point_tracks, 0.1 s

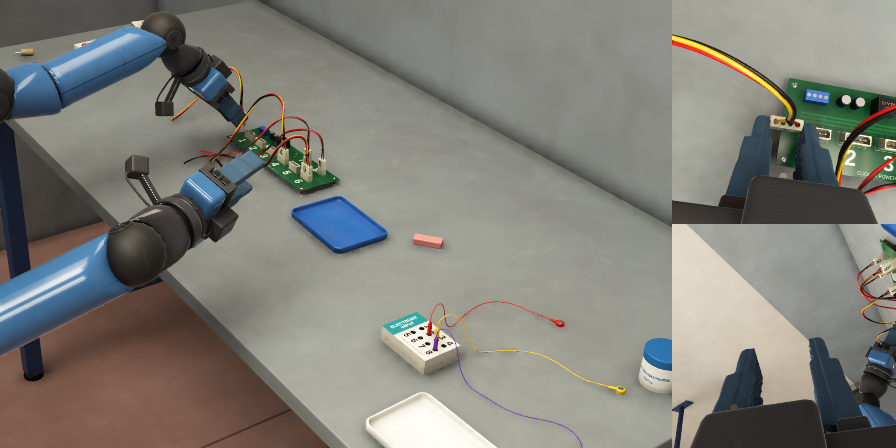R -120 -66 1404, 53 -46 72, -39 62 68, 38. L -183 -196 1905, 46 52 72, 58 44 -69, 22. Camera 859, 4 -86 -51
0: (187.8, 214.0, 1.318)
1: (251.8, 158.8, 1.384)
2: (237.2, 187.5, 1.424)
10: (196.5, 72.7, 1.818)
11: (239.4, 118.5, 1.890)
12: (227.4, 110.1, 1.919)

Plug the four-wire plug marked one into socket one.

0: (187.8, 214.0, 1.318)
1: (251.8, 158.9, 1.384)
2: (237.2, 187.5, 1.424)
10: (199.8, 75.7, 1.812)
11: (239.2, 119.3, 1.892)
12: (233.5, 115.2, 1.906)
